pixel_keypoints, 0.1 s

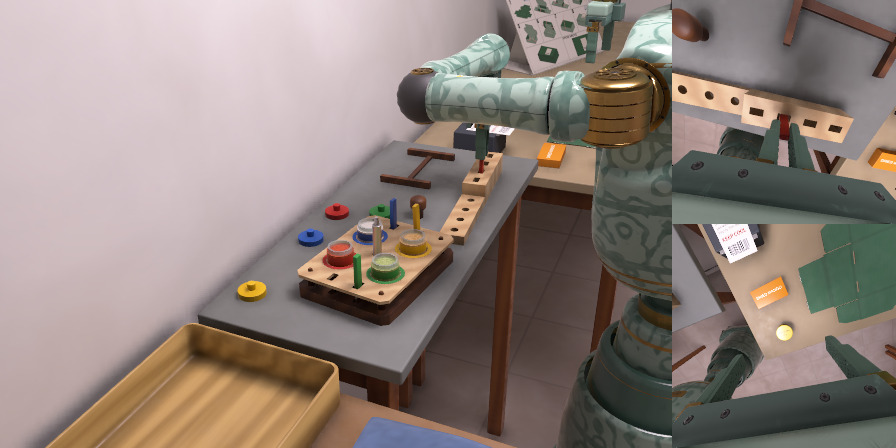R 626 -412 1713, 6 88 48, 57 -42 71, 110. L 314 -155 1549, 5 88 47, 39 -45 80, 13. Base. Camera 705, -5 -88 -47

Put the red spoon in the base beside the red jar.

R766165500 L646307498645383496642391500 B500500500
